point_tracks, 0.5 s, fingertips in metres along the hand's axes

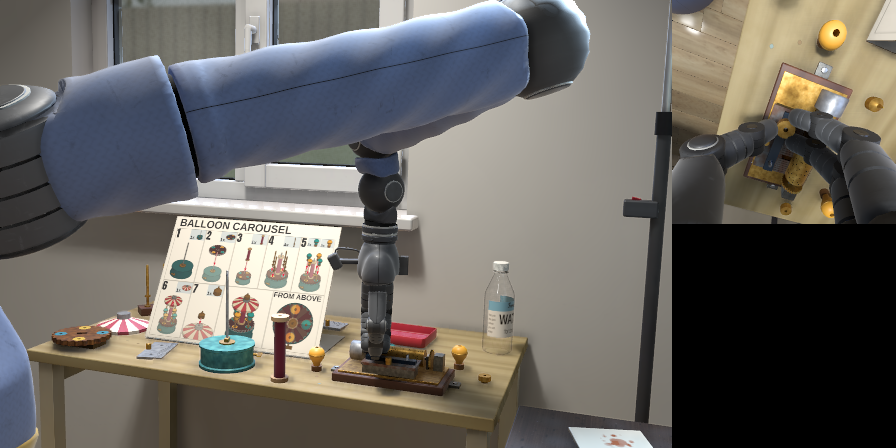R 67 203 1310, -3 99 15, 5 -14 99, 9, tips 0 -18 175, 15 14 178, -15 13 177. Camera 446, 2 -99 -14
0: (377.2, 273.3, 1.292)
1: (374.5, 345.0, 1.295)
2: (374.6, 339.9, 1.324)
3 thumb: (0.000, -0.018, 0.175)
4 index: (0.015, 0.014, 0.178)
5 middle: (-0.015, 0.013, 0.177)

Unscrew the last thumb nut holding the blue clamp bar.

0: (378.5, 272.7, 1.293)
1: (380.6, 343.0, 1.304)
2: (371.1, 340.5, 1.317)
3 thumb: (0.000, -0.013, 0.173)
4 index: (0.015, 0.007, 0.175)
5 middle: (-0.015, 0.009, 0.176)
